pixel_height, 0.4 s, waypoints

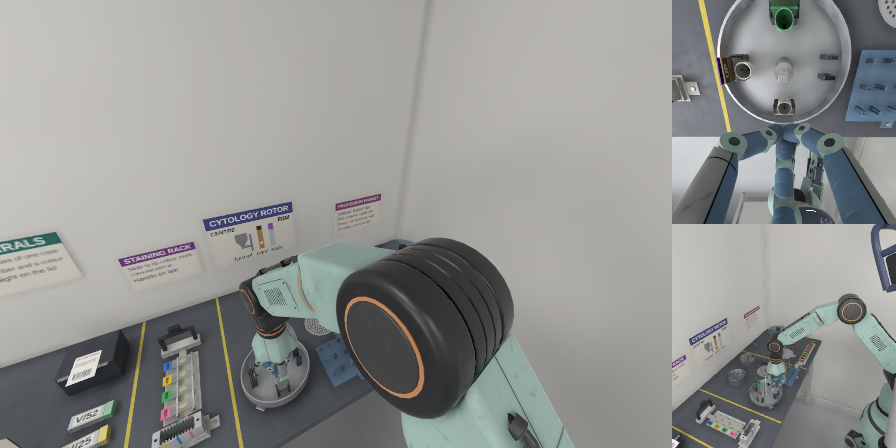R -134 598 353, -1 100 0, 100 1 -3, 0, tips 0 -8 147, 6 3 147, -8 5 147. Base. Head -5 30. Camera 720, 0 49 87, 100 0 0

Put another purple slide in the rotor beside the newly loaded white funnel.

R279373104t500505498i491496495m508498496
